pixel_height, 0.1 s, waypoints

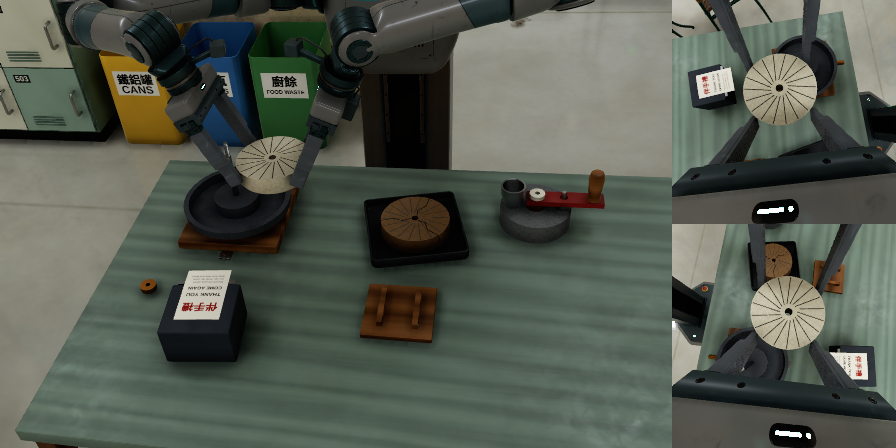R -232 759 1076, 42 90 -8, -19 -1 -98, 96. L -122 756 1056, -41 91 7, 17 -1 99, 96. Base. Camera 961, -6 65 76, 100 9 0

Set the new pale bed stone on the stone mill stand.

R213124243500498496498 L263125246500502505498 B500500500
